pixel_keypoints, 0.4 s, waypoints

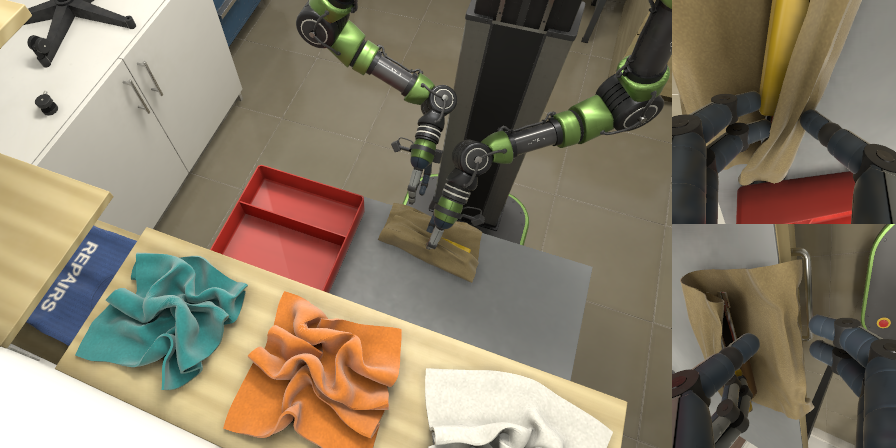R 207 -80 1321, -8 83 55, 40 -48 78, 40, tips 0 -29 145, 12 28 146, -12 28 147. L 238 35 1252, -17 59 79, -35 71 -61, 25, tips 0 22 144, 12 -25 147, -12 -16 144. Base. Camera 1183, -8 -48 -88

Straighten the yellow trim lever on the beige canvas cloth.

R586391500t500500500i500499499m500500500 L613473504595526506598513499t500487496i500515496m500503499 B500500500
